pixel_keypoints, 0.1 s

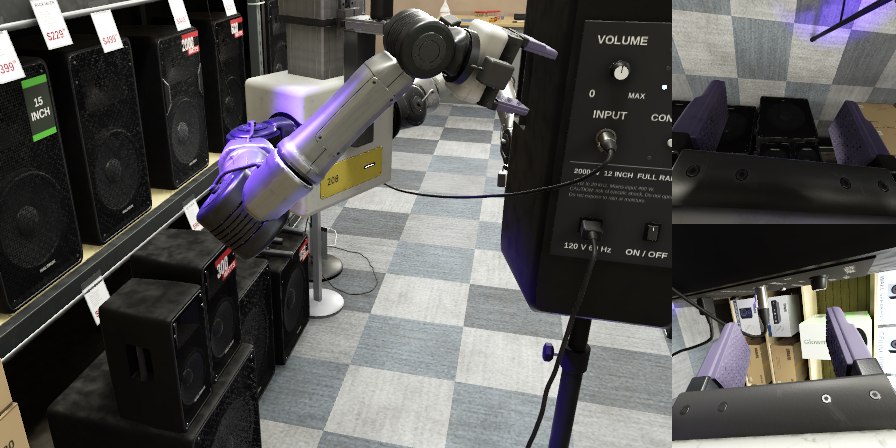R 260 -197 863, 91 17 37, 33 -83 -45, 70. L 464 -43 1647, 3 93 37, -33 36 -87, 94. Base. Camera 1806, 0 -91 -42

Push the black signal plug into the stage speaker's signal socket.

done
